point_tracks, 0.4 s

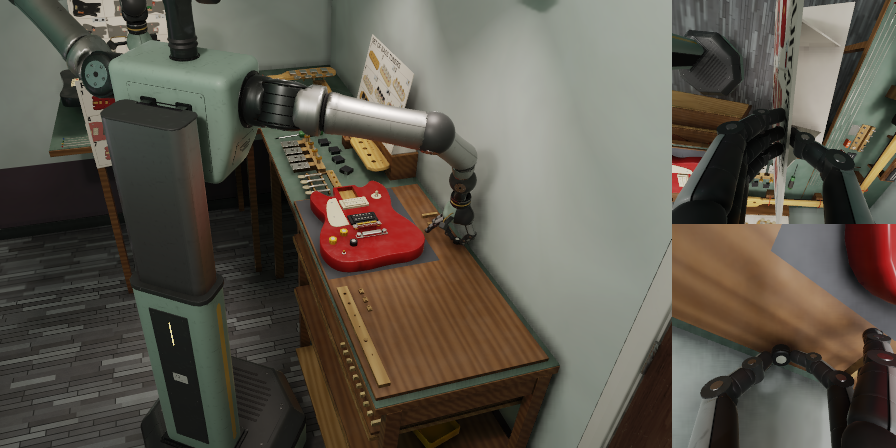R 374 43 1806, 7 71 70, -78 -40 48, 18, tips 0 -22 145, 23 90 139, 0 14 146, -23 93 137. L -613 -477 1869, -5 77 64, -42 -60 68, 0, tips 0 9 144, 23 -6 146, 0 -6 146, -23 -6 145. Base. Camera 1122, 2 -81 -59
0: (458.6, 208.5, 1.723)
1: (460.9, 239.2, 1.797)
2: (450.1, 234.2, 1.815)
3: (0.000, -0.022, 0.145)
4: (0.023, 0.090, 0.139)
5: (0.000, 0.014, 0.146)
6: (-0.023, 0.093, 0.137)
10: (138.3, 38.4, 1.792)
11: (143.8, 73.3, 1.876)
12: (145.0, 76.0, 1.862)
13: (0.000, 0.009, 0.144)
14: (0.023, -0.006, 0.146)
15: (0.000, -0.006, 0.146)
16: (-0.023, -0.006, 0.145)
base: (0.000, 0.000, 0.000)

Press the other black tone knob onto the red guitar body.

0: (447.9, 195.6, 1.681)
1: (448.8, 226.9, 1.758)
2: (442.2, 223.6, 1.770)
3: (0.000, -0.016, 0.143)
4: (0.023, 0.082, 0.144)
5: (0.000, 0.004, 0.142)
6: (-0.023, 0.088, 0.140)
10: (138.0, 38.2, 1.791)
11: (143.5, 73.1, 1.874)
12: (144.7, 75.7, 1.861)
13: (0.000, -0.013, 0.131)
14: (0.023, 0.007, 0.139)
15: (0.000, 0.008, 0.139)
16: (-0.023, 0.008, 0.138)
